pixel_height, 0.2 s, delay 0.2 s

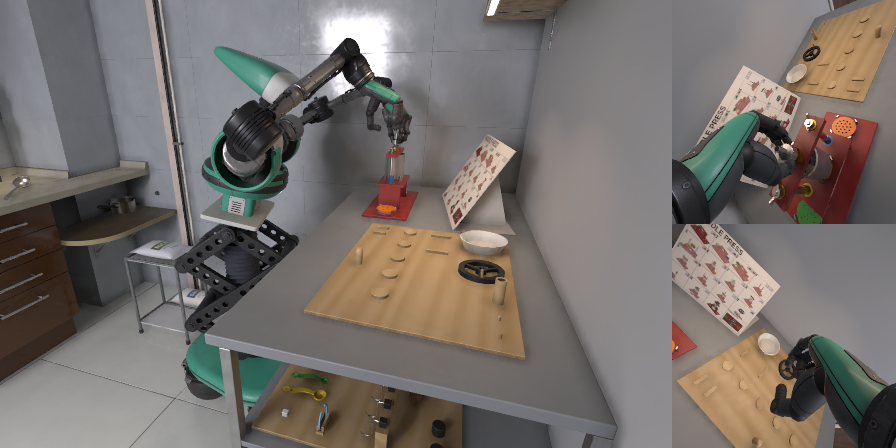R 136 120 1024, 6 100 0, 100 -6 -4, 17, tips 17 24 106, 17 70 108, 6 43 74, -10 40 66, -21 39 59. L 224 193 1426, 1 100 1, -60 0 80, 21, tips 14 -30 124, 23 -66 125, 6 -65 124, -10 -43 56, -22 -41 51. Base. Camera 447, 0 35 94, 100 0 0

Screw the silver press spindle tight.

R386132327500500500501i500499500m500500500l500500500 L395139254500592501485t502483494i499507498m500506498r500501500l500500500 B500500500
